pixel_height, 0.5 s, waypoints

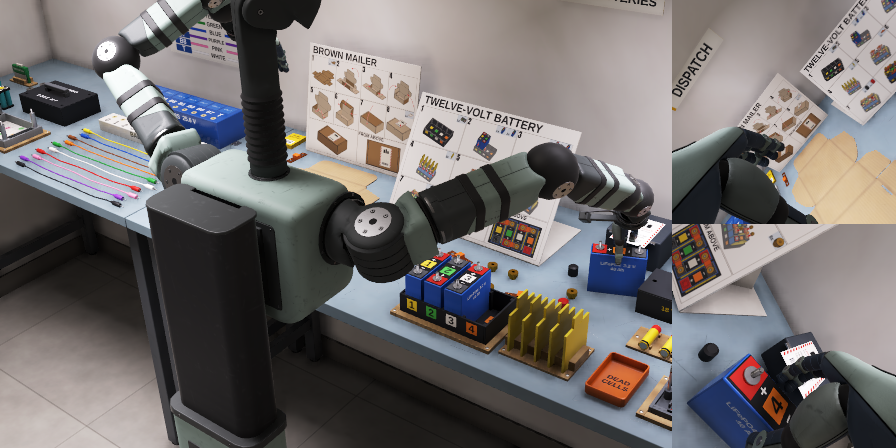R 519 991 1562, 0 100 1, 31 -1 95, 53, tips 13 6 105, 20 72 106, 5 73 106, -8 34 55. L -183 687 1855, 0 100 0, -63 0 -77, 81, tips 13 10 103, 18 -89 104, 3 -89 105, -11 -90 102. Base. Camera 1087, -3 50 87, 100 6 0

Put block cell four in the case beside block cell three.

R618249096500500500489t500506500i500495500m500493500r500500500 L268074401500500500500 B500500500
